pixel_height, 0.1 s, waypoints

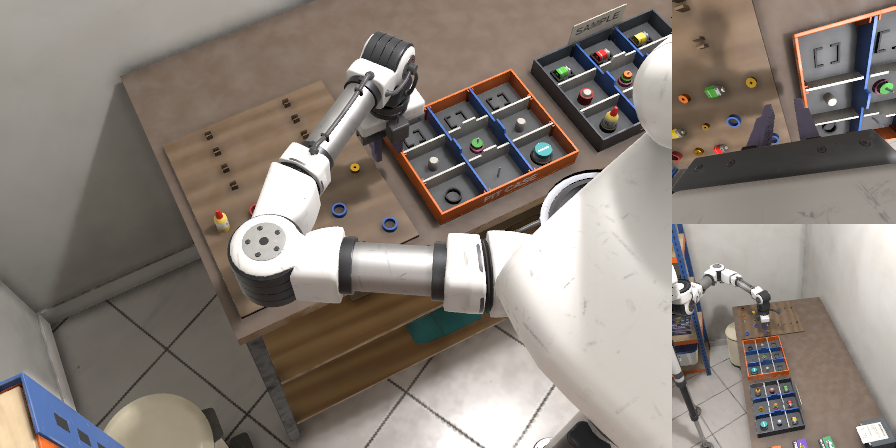R 35 1008 721, 1 100 0, 90 -1 44, 29. Base. Camera 1085, -5 87 50, 100 5 0

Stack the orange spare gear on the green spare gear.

R355156078499501501500 B500500500
